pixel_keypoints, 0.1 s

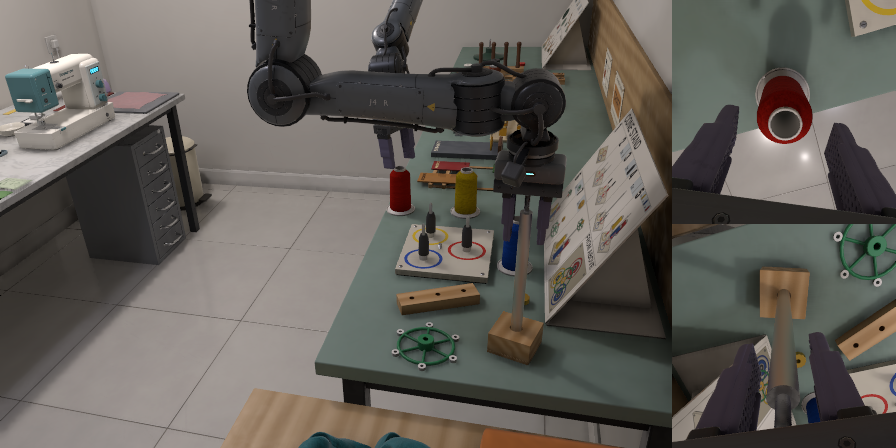R 287 13 936, 7 88 47, -94 -11 34, 38. L 150 -156 1456, 17 91 37, -68 39 -63, 66. Base. Camera 688, -7 -88 -47

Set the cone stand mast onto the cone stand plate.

R692403500693513507679511494 B500500500
